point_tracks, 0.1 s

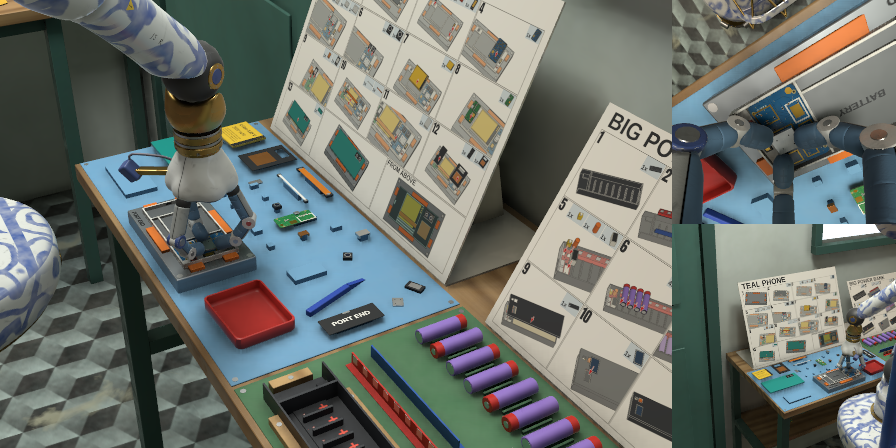R -171 30 1240, 0 84 54, 52 -46 72, 20, tips 0 -18 132, 15 9 133, -16 9 133. Base. Camera 717, 0 -85 -53
0: (199.6, 166.6, 1.176)
1: (196.9, 253.2, 1.226)
2: (215.5, 238.7, 1.255)
3: (0.000, -0.018, 0.132)
4: (0.015, 0.009, 0.133)
5: (-0.016, 0.009, 0.133)
base: (0.000, 0.000, 0.000)

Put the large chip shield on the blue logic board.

0: (199.7, 167.5, 1.176)
1: (200.6, 251.1, 1.232)
2: (212.1, 242.1, 1.250)
3: (0.000, -0.016, 0.132)
4: (0.011, 0.007, 0.131)
5: (-0.011, 0.006, 0.130)
